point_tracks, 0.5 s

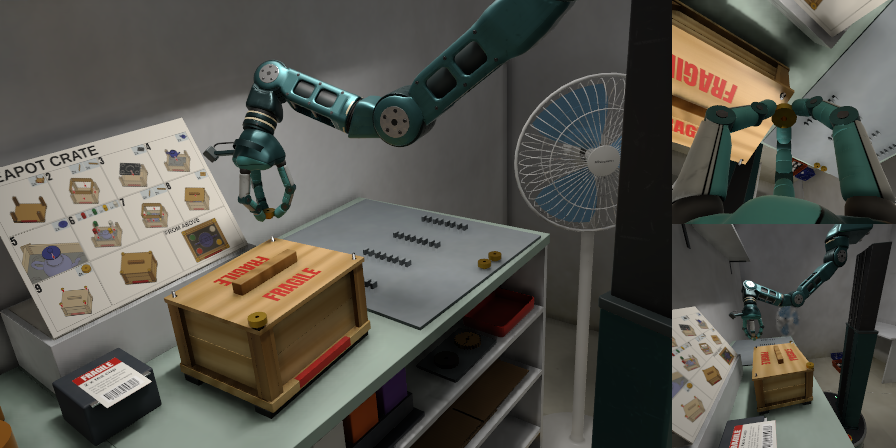R -131 -25 1163, 11 92 37, 60 -36 72, 21, tips 0 -18 151, 16 9 152, -17 10 152. Base. Camera 619, -11 -92 -37
0: (256.9, 149.4, 1.119)
1: (259.2, 213.7, 1.148)
2: (273.8, 206.4, 1.178)
3: (0.000, -0.018, 0.151)
4: (0.016, 0.009, 0.152)
5: (-0.017, 0.010, 0.152)
base: (0.000, 0.000, 0.000)

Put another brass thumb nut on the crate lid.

0: (259.2, 161.8, 1.123)
1: (263.4, 223.9, 1.160)
2: (272.6, 219.1, 1.178)
3: (-0.001, -0.001, 0.143)
4: (-0.007, 0.002, 0.140)
5: (0.011, -0.008, 0.131)
